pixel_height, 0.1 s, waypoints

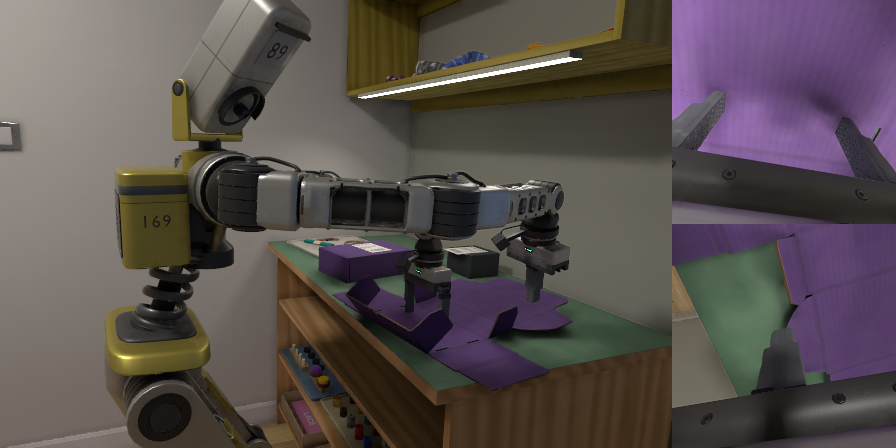R 408 297 925, 9 98 19, -47 -13 87, 0. L 212 385 1028, 0 100 0, -45 0 89, 110. Base. Camera 400, 0 17 99, 100 -2 0

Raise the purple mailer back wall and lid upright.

R523316067514498509501 L423321000503500502501 B500500500
